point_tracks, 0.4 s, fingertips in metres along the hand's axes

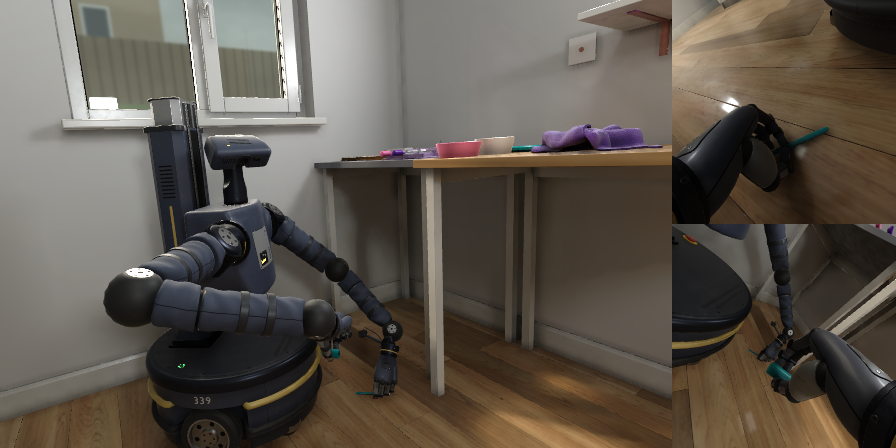R -11 296 912, 12 87 48, 15 -49 86, 14, tips 16 31 125, 24 61 125, 6 59 126, -10 43 56, -22 42 51. L 136 581 1313, -15 97 21, 19 -18 97, 0, tips 18 -36 106, 19 -54 108, 6 -44 67, -10 -40 60, -21 -40 54. Base. Camera 807, -6 -98 -17
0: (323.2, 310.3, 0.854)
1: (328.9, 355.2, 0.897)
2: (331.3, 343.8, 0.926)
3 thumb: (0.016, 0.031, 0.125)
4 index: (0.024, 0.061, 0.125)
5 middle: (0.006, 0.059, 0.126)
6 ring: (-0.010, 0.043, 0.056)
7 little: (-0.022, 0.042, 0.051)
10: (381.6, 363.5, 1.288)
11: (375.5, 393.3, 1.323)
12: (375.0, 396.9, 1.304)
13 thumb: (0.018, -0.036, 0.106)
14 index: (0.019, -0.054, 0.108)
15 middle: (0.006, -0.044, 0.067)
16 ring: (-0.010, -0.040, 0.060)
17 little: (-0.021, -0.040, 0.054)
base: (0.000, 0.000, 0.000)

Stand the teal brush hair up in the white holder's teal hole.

0: (323.2, 310.2, 0.854)
1: (329.5, 352.6, 0.903)
2: (330.9, 346.0, 0.920)
3 thumb: (0.017, 0.043, 0.122)
4 index: (0.023, 0.054, 0.123)
5 middle: (0.006, 0.054, 0.123)
6 ring: (-0.010, 0.043, 0.055)
7 little: (-0.021, 0.041, 0.051)
10: (381.5, 358.6, 1.285)
11: (375.4, 388.5, 1.321)
12: (374.8, 392.1, 1.301)
13 thumb: (0.018, -0.038, 0.105)
14 index: (0.019, -0.052, 0.107)
15 middle: (0.007, -0.044, 0.067)
16 ring: (-0.010, -0.042, 0.060)
